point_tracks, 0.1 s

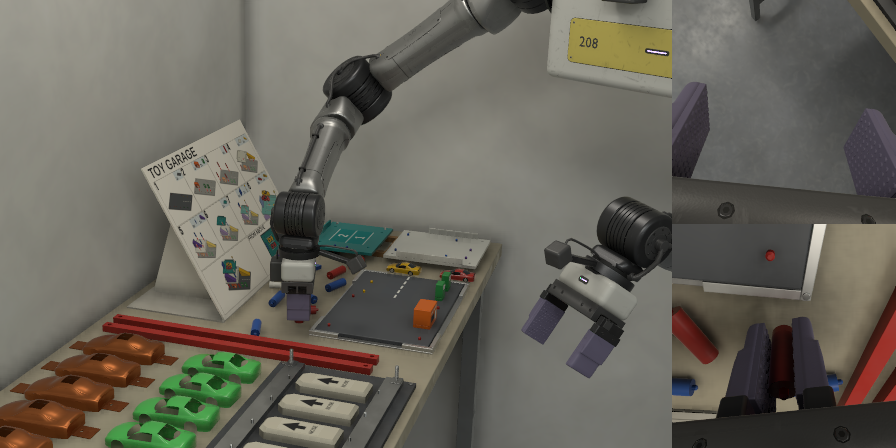R -64 148 1741, -2 95 31, -3 31 -95, 15. L 282 154 1283, -55 83 6, -36 -30 89, 94. Base. Camera 724, 2 -95 -31
0: (298.2, 243.4, 1.704)
1: (298.5, 305.5, 1.758)
2: (297.2, 313.5, 1.724)
10: (611.6, 266.2, 1.276)
11: (534.0, 327.8, 1.333)
12: (584.0, 364.2, 1.232)
base: (0.000, 0.000, 0.000)

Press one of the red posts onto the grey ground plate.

0: (310.4, 235.5, 1.697)
1: (310.1, 299.7, 1.744)
2: (309.4, 304.2, 1.725)
10: (611.7, 266.2, 1.276)
11: (534.1, 327.9, 1.334)
12: (584.2, 364.2, 1.233)
